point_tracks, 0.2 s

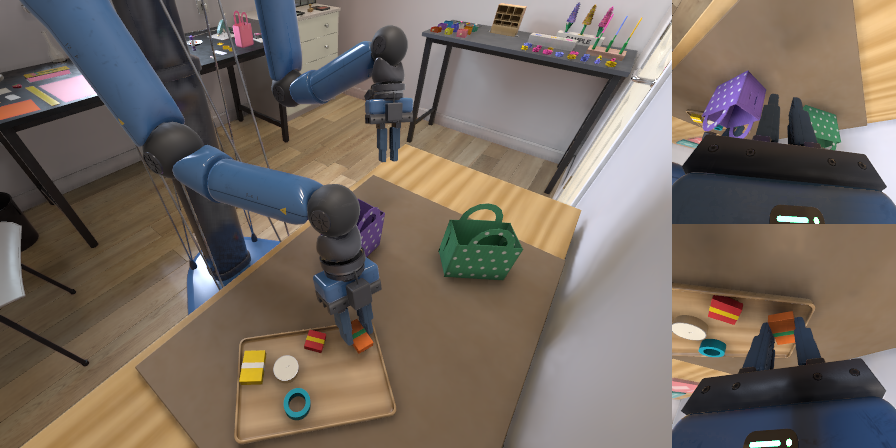R 35 181 542, 17 90 41, 87 -33 37, 29. L 121 -157 731, 5 94 35, 99 -10 13, 16. Base. Camera 552, 2 -72 -69
0: (344.0, 269.8, 0.493)
1: (342.9, 335.1, 0.533)
2: (367.0, 321.9, 0.552)
10: (387.6, 99.2, 0.689)
11: (394.8, 154.4, 0.733)
12: (379.6, 155.5, 0.729)
base: (0.000, 0.000, 0.000)

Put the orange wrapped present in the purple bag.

0: (343.1, 243.4, 0.481)
1: (342.7, 312.0, 0.521)
2: (366.6, 299.4, 0.540)
10: (387.4, 99.0, 0.690)
11: (394.6, 154.1, 0.734)
12: (379.4, 155.3, 0.729)
